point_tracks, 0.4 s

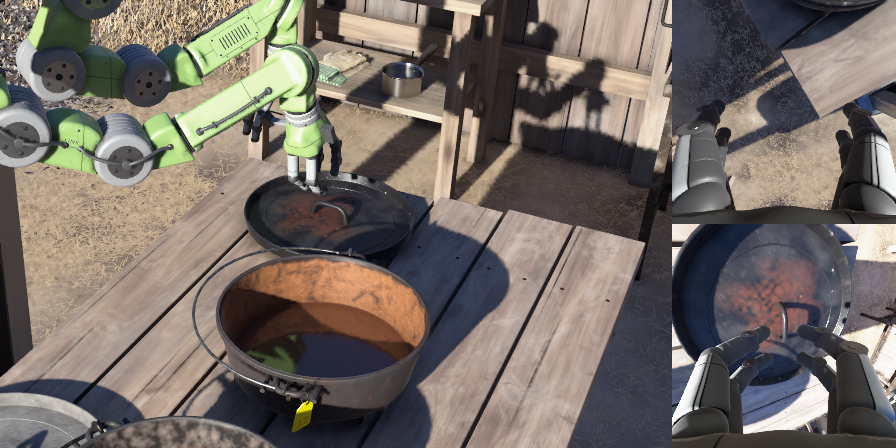R -30 -85 2030, 17 67 72, 43 -71 56, 29, tips 18 -22 146, 18 23 146, -18 23 146, -18 -22 146. L -108 -203 2294, -2 86 51, -85 25 -46, 126, tips 18 74 147, 18 -74 147, -18 -74 147, -18 74 147. Camera 1091, 5 -85 -52
0: (305.6, 127.8, 1.944)
1: (312.5, 185.6, 2.017)
2: (324.2, 166.8, 2.044)
3: (0.018, -0.022, 0.146)
4: (0.018, 0.023, 0.146)
5: (-0.018, 0.023, 0.146)
6: (-0.018, -0.022, 0.146)
10: (281.8, 69.2, 2.233)
11: (250.7, 131.5, 2.260)
12: (313.0, 116.2, 2.327)
13: (0.018, 0.074, 0.147)
14: (0.018, -0.074, 0.147)
15: (-0.018, -0.074, 0.147)
16: (-0.018, 0.074, 0.147)

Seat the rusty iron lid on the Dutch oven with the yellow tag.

0: (306.2, 131.2, 1.948)
1: (312.9, 188.8, 2.022)
2: (324.7, 170.0, 2.049)
6: (-0.018, -0.023, 0.146)
10: (281.8, 69.1, 2.233)
11: (250.7, 131.4, 2.261)
12: (313.1, 116.1, 2.327)
